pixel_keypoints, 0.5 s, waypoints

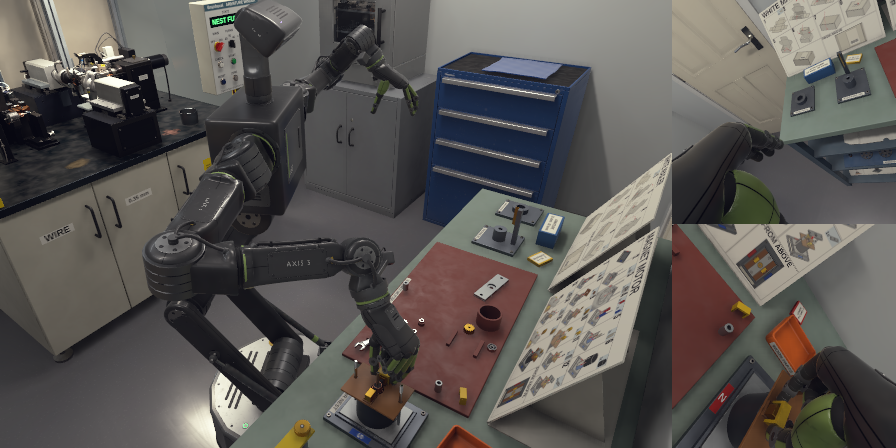R 89 267 842, -22 90 37, 84 37 -40, 12, tips 14 27 124, 16 63 125, 6 45 63, -10 43 56, -22 42 51. L 171 -338 1413, 1 85 53, -99 -7 13, 96, tips 15 12 123, 21 -106 124, 4 -106 125, -13 -107 122, -28 -104 102. Base. Camera 775, -1 -85 -53

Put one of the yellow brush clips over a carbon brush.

R567639501538713503559731499t501495500i499512501m500500507r500498506l501498507 L558269500t500500500 B500500500
